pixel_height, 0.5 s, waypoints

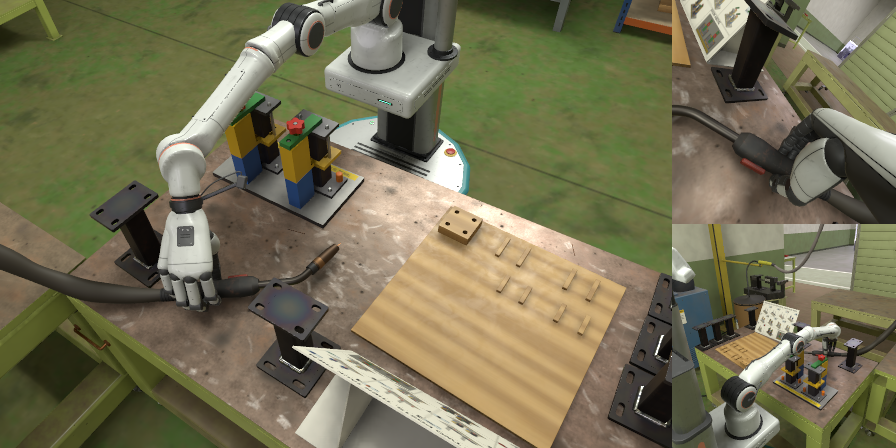R -313 951 649, 2 100 0, 1 0 -100, 32, tips 22 40 177, 29 92 178, 5 95 178, -17 97 172, -38 89 154. Base. Camera 981, -4 76 65, 100 5 0

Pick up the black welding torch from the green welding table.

R256263044506493451485t500541485i500474491m500489496r500497499l501500500 B500500500
